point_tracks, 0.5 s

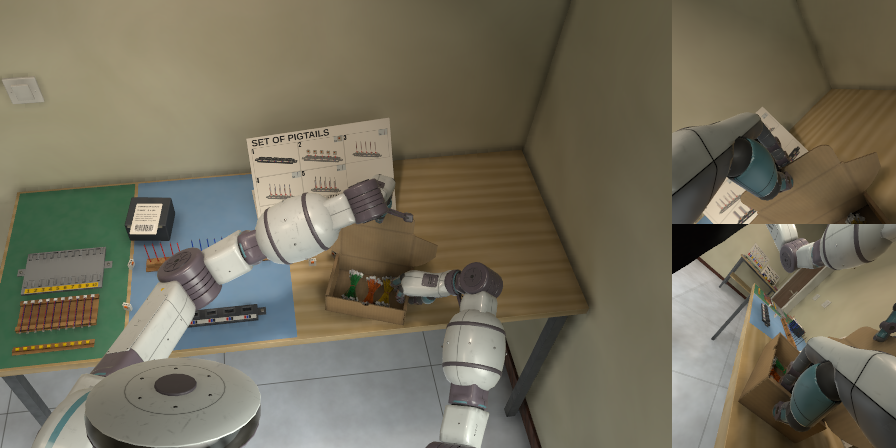R 187 197 1825, -23 35 91, -93 -35 -10, 8, tips 22 38 153, 30 65 155, 6 68 154. L 114 -27 1738, 1 52 85, -21 84 -51, 0, tips 22 -46 153, 30 -66 155, 6 -68 154. Base. Camera 2403, 1 -63 -78
0: (420.0, 284.3, 1.717)
1: (409.5, 298.1, 1.827)
2: (399.7, 294.5, 1.824)
3: (0.022, 0.038, 0.153)
4: (0.030, 0.065, 0.155)
5: (0.006, 0.068, 0.154)
10: (381.5, 185.7, 1.636)
11: (378.7, 215.6, 1.733)
12: (380.1, 209.0, 1.743)
13: (0.022, -0.046, 0.153)
14: (0.030, -0.066, 0.155)
15: (0.006, -0.068, 0.154)
base: (0.000, 0.000, 0.000)

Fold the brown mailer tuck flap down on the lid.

0: (420.0, 284.3, 1.717)
1: (408.1, 297.5, 1.826)
2: (401.2, 295.0, 1.824)
3: (0.024, 0.059, 0.147)
4: (0.029, 0.050, 0.149)
5: (0.006, 0.060, 0.151)
10: (376.3, 210.5, 1.613)
11: (376.4, 225.5, 1.727)
12: (377.8, 218.0, 1.731)
13: (0.024, -0.064, 0.147)
14: (0.029, -0.052, 0.150)
15: (0.006, -0.063, 0.151)
